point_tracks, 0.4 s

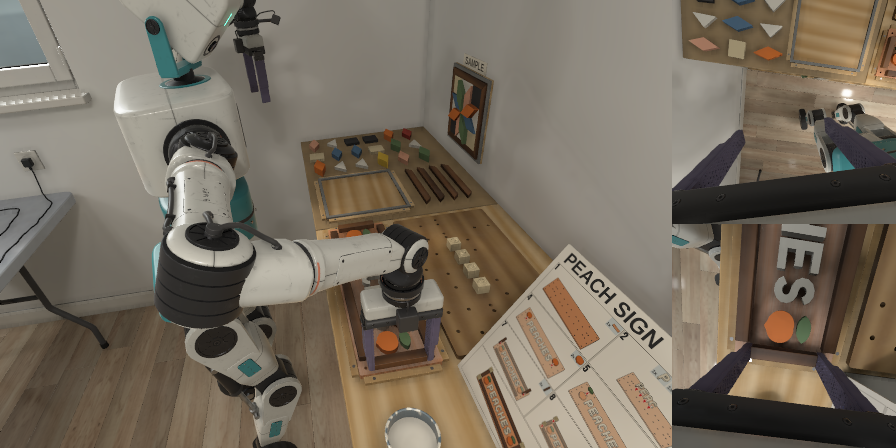R 120 249 717, 8 82 56, 99 -15 7, 101. L -236 -406 1183, 8 82 56, 41 49 -77, 128. Base. Camera 635, -8 -82 -56
0: (399.9, 311.5, 0.649)
1: (367.5, 361.2, 0.712)
2: (430.2, 350.2, 0.721)
10: (250.9, 50.3, 1.115)
11: (265.3, 97.6, 1.126)
12: (252.9, 86.9, 1.240)
base: (0.000, 0.000, 0.000)

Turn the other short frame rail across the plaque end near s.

0: (399.9, 312.3, 0.650)
1: (370.6, 361.2, 0.714)
2: (427.1, 351.3, 0.721)
